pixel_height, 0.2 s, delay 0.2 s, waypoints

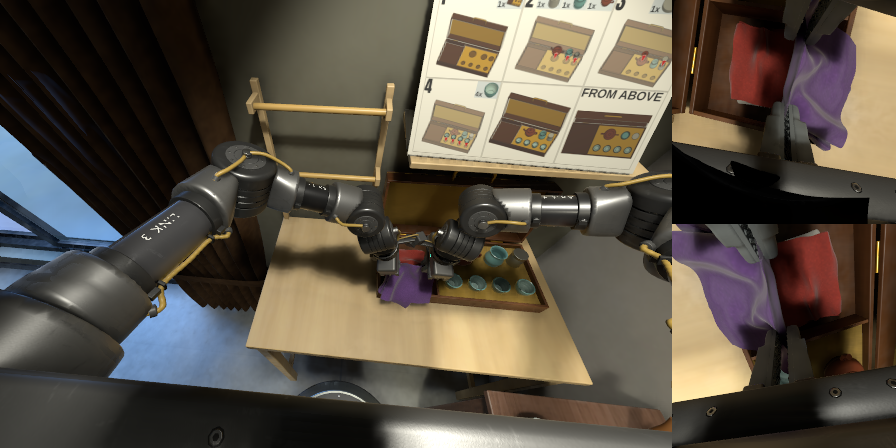R 256 633 349, -2 97 24, 10 -24 97, 9. L 172 632 358, 40 90 17, -10 23 -97, 3. Base. Head 5 52. Camera 757, 0 78 62, 100 0 0

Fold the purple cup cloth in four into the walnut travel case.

R431269152501500498499 L400266153497499503501 B500500500 E496497
